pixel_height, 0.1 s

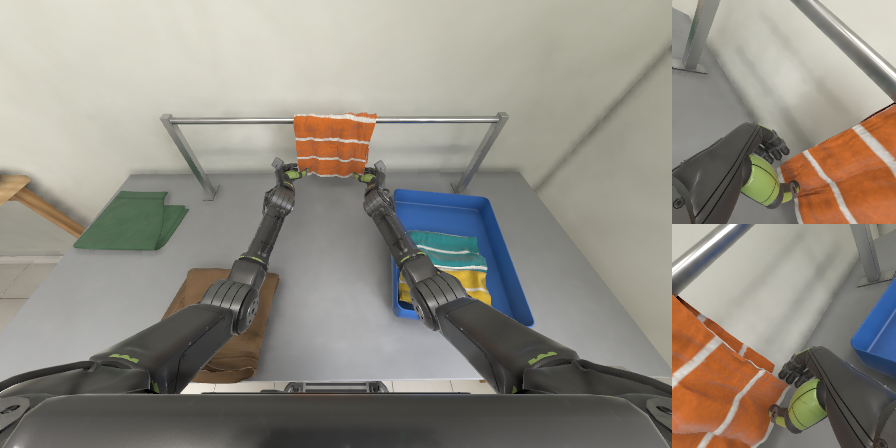R 89 533 645, -58 27 77, 82 21 54, 39, tips 15 20 124, 21 74 126, 4 74 125, -13 75 122, -28 76 109. L -126 518 647, 58 25 77, 82 -18 -55, 39, tips 15 -20 125, 21 -74 126, 4 -74 125, -13 -75 122, -28 -76 109. Base. Head 0 52. Camera 652, 0 79 61, 100 0 0

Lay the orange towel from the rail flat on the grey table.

R358172118500500500501t500500500l500500500 L301168133500500500501t500500500l500500500 B500500500
